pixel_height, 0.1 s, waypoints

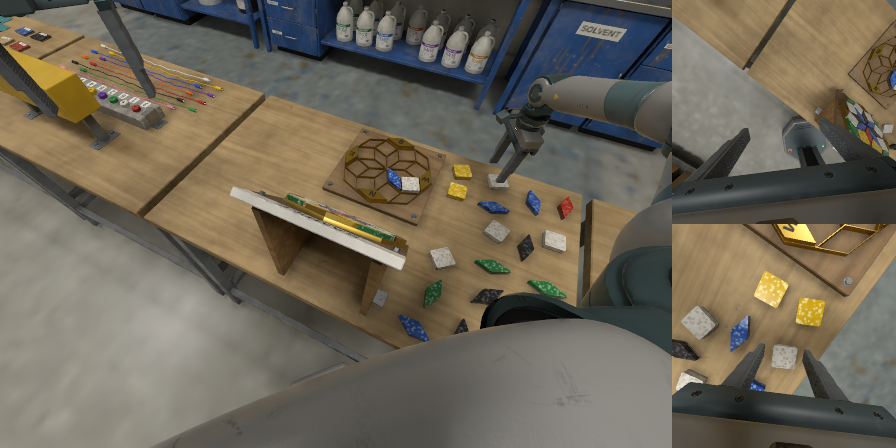R 499 660 627, -1 100 0, 5 0 100, 70. L -358 264 401, 0 100 0, 94 0 34, 128. Base. Head -20 57. Camera 734, 0 84 54, 100 0 0

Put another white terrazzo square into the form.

R502171059501503500499 L098095469 B500501500 E500500
